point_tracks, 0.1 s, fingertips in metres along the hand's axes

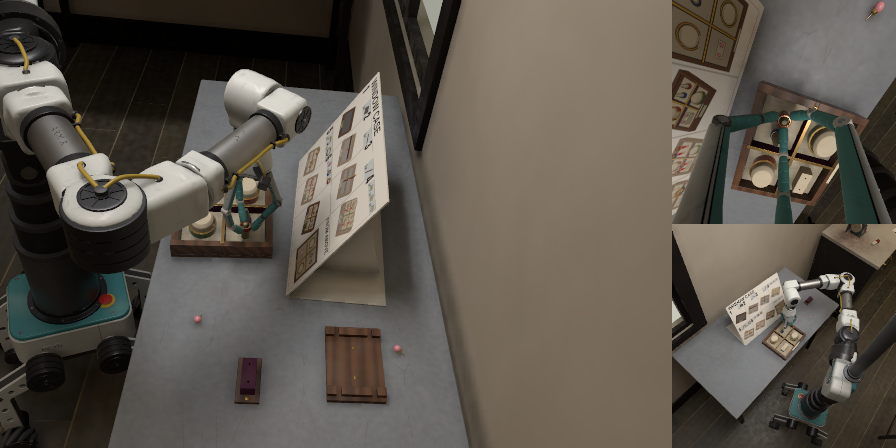R -179 1 1190, -14 73 67, -98 -17 -2, 19, tips 0 -15 199, 14 8 199, -14 7 199. Base. Camera 1707, 12 -72 -68
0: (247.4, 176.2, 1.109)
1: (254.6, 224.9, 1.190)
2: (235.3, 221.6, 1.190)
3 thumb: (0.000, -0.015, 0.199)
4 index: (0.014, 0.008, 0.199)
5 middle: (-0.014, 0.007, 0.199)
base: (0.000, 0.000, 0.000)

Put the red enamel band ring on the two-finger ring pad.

0: (247.0, 183.1, 1.121)
1: (250.5, 230.3, 1.202)
2: (238.7, 228.3, 1.201)
3 thumb: (0.000, -0.009, 0.197)
4 index: (0.005, 0.004, 0.196)
5 middle: (-0.006, 0.003, 0.197)
